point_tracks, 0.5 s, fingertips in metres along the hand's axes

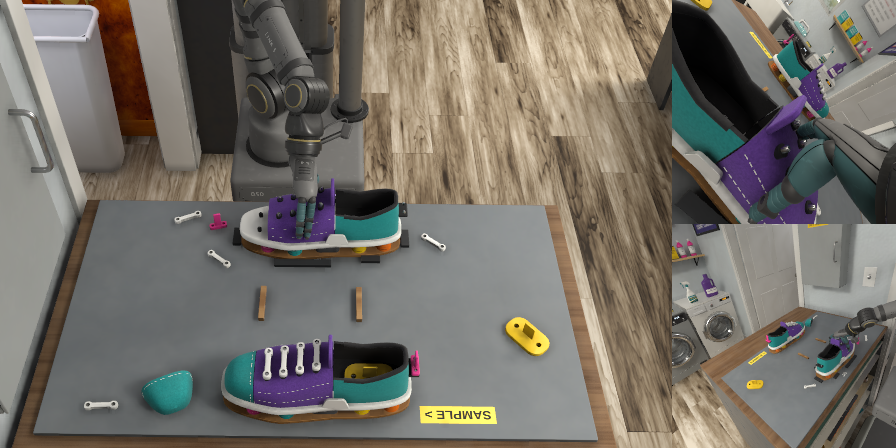R -55 -18 1433, -8 67 74, -2 74 -67, 81, tips 11 -12 103, 17 87 105, 3 87 106. Base. Camera 1997, 1 -67 -75
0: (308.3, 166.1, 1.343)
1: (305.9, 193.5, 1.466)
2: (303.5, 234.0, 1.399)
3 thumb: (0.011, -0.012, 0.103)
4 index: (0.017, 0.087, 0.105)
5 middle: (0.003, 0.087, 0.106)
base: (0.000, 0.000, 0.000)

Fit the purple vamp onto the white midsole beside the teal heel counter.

0: (308.0, 172.7, 1.356)
1: (305.3, 200.8, 1.475)
2: (303.1, 237.5, 1.415)
3 thumb: (0.013, 0.018, 0.106)
4 index: (0.017, 0.069, 0.108)
5 middle: (0.003, 0.076, 0.105)
